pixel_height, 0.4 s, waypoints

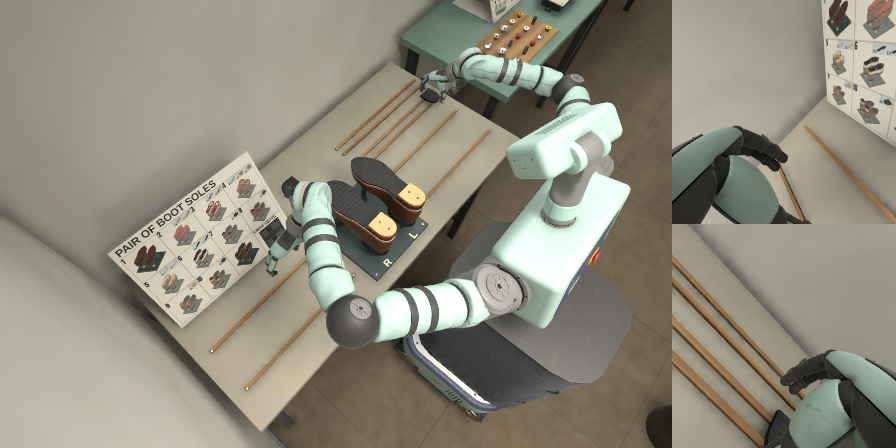R 323 1061 1074, 1 100 0, -73 1 68, 71, tips 12 -3 105, 18 80 105, 3 81 105. L -131 943 413, -2 100 2, 67 0 74, 67, tips 13 0 105, 17 -79 105, 4 -79 106. Base. Camera 1158, 0 88 47, 100 1 0

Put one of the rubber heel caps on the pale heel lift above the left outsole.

R432086057500495501500t500500500m500500500 L283257215500500500499t501500500i500500500m500500500 B500500500
